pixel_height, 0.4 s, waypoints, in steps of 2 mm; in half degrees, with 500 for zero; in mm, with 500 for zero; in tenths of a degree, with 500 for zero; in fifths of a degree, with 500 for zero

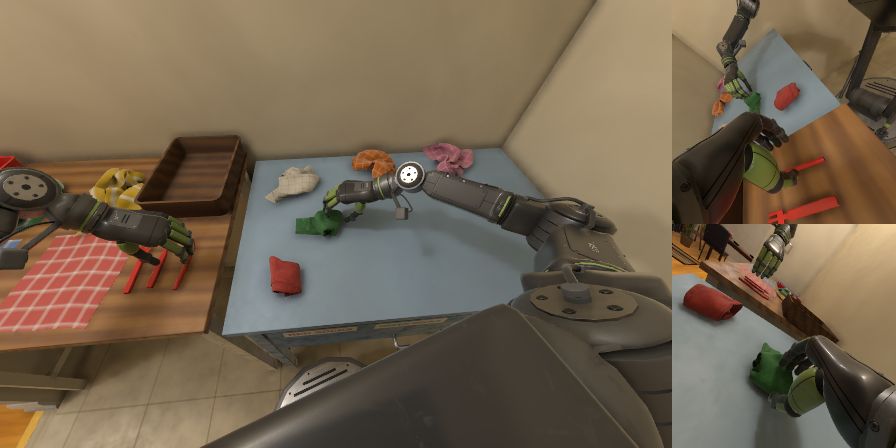R 8 507 421, -38 93 3, -92 -38 9, 42, tips 15 19 124, 21 75 125, 4 76 125, -12 76 121, -28 78 109. L -359 441 247, 0 100 -1, -99 0 -16, 44, tips 15 -17 124, 21 -76 126, 4 -76 125, -13 -77 122, -28 -79 109. Base. Head -22 52. Camera 1374, 0 79 61, 100 0 0

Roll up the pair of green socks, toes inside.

R335220423500500500501t500500500m500500500r500500500l500500500 L168258467500500500501t499500500i500500500m500500500r500500500 B500500500 E501500
